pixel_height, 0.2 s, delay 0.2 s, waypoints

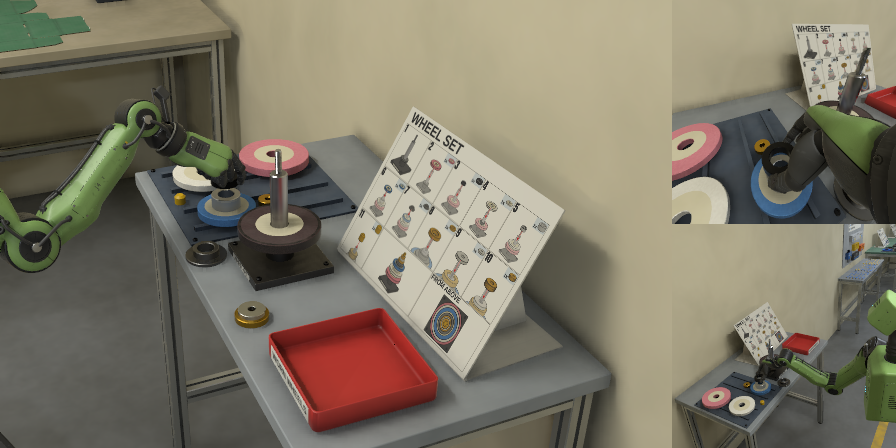R -201 840 1610, 17 84 52, 95 0 -31, 33, tips 15 14 125, 15 79 126, 6 45 63, -10 42 56. Base. Camera 930, 1 50 86, 100 -2 0

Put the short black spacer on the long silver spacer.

R223184074500501500485t501515498i502484498m500500500r500500500 B500500499
